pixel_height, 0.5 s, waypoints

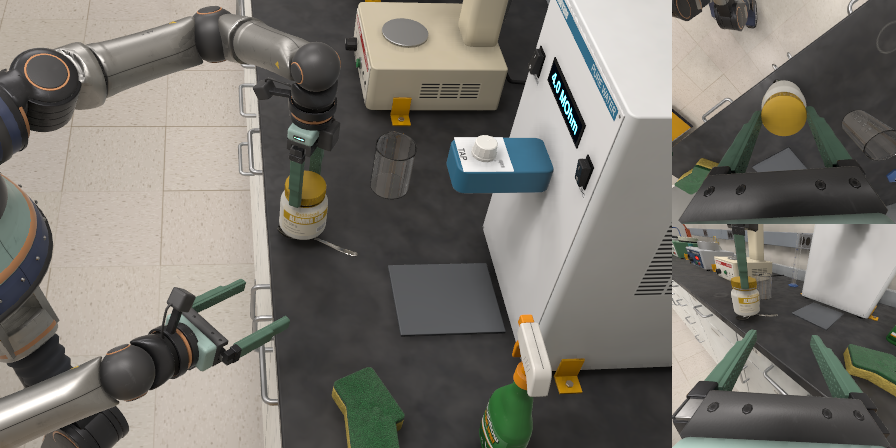R -22 1009 792, 67 24 70, 72 0 -70, 80. L 37 984 1018, 0 100 1, 40 -1 92, 63. Camera 1099, 6 72 69, 100 -9 0

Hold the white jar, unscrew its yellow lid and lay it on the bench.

R258305090 L303240115499528501490
